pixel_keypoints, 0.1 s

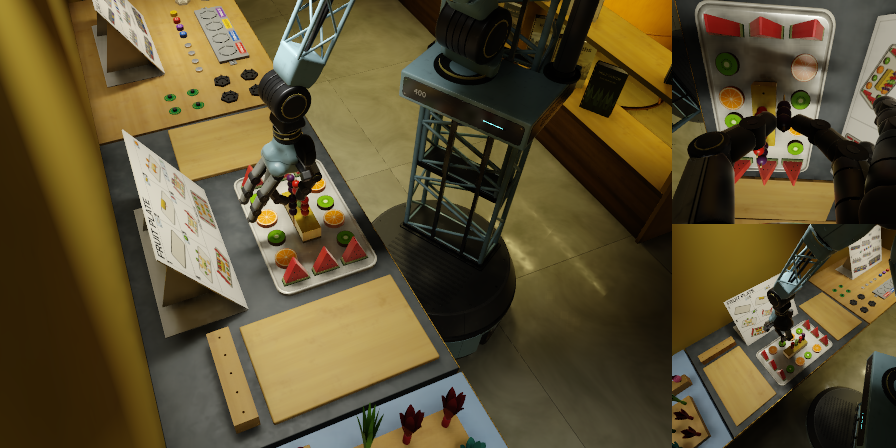R -102 -67 1324, 0 67 75, -92 29 -26, 15, tips 0 -21 176, 30 105 171, 0 18 178, -30 105 171. Base. Camera 1129, 0 -66 -75

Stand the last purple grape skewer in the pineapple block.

R453397505460453503452457506t500504499i500500500m500494498r500500500 B500500500
